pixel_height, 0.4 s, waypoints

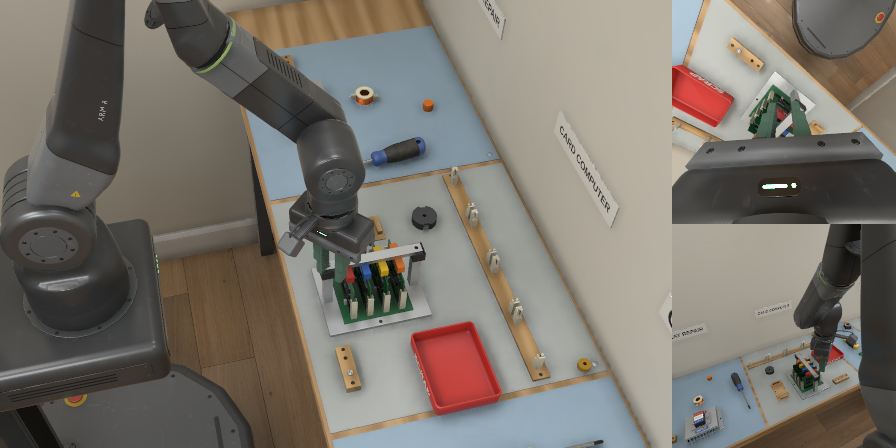R -3 991 731, 0 100 0, -85 0 53, 20. Base. Camera 1121, 0 77 63, 100 0 0

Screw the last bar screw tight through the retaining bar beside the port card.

R340296130500403500500 B500500500
